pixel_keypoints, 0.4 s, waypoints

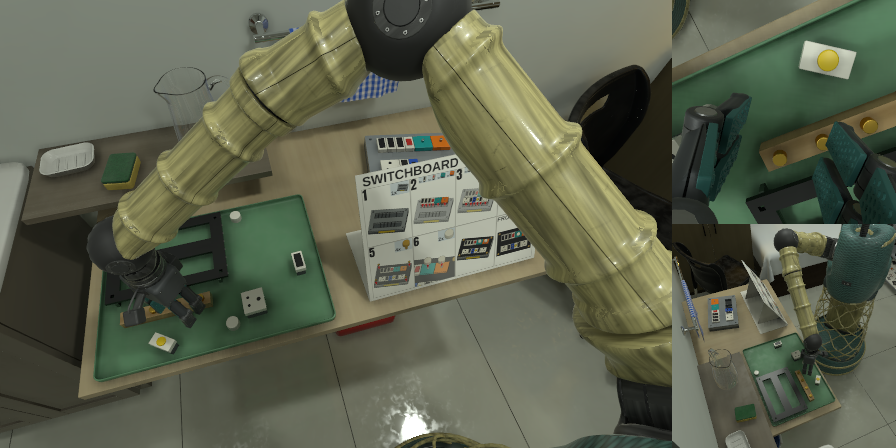R -310 162 735, 1 57 82, -91 -33 24, 60. Base. Camera 800, 0 -57 -82

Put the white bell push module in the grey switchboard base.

R293614488338661493305640488
